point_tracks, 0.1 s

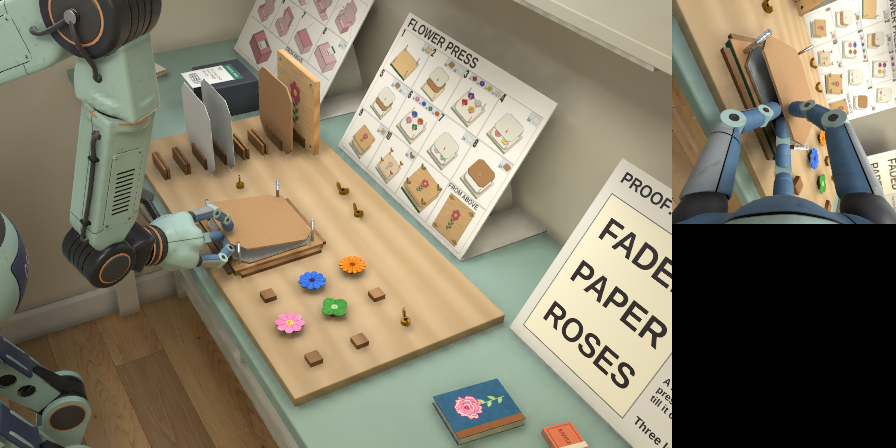R -183 18 1275, 55 -8 83, 82 -13 -56, 10, tips 0 -13 147, 13 8 147, -11 5 145. Base. Camera 1632, 3 -81 -59
0: (168.2, 241.7, 1.175)
1: (215.1, 235.3, 1.283)
2: (229.0, 233.0, 1.266)
3: (0.000, -0.013, 0.147)
4: (0.013, 0.008, 0.147)
5: (-0.011, 0.005, 0.145)
base: (0.000, 0.000, 0.000)

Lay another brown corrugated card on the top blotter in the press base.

0: (168.2, 241.7, 1.175)
1: (214.7, 235.3, 1.284)
2: (229.5, 232.9, 1.266)
3: (0.000, -0.014, 0.147)
4: (0.014, 0.008, 0.147)
5: (-0.012, 0.006, 0.146)
